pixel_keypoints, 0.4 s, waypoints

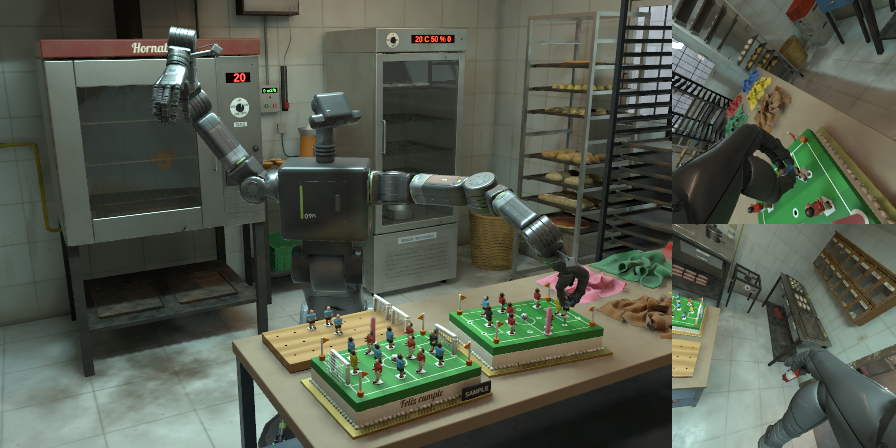R -413 -281 1667, 1 96 27, -12 27 -96, 96, tips 15 -12 123, 21 106 124, 4 106 125, -13 107 122, -28 104 102. L 587 195 1602, -3 89 45, -96 10 -26, 7, tips 16 -34 124, 23 -56 126, 6 -56 125, -10 -43 56, -22 -42 51. Base. Camera 756, -1 -96 -26

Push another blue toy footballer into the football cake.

R340271500 L737558504725619505731618504t502483494i499510496m500507497r500500500l500500500 B500500500
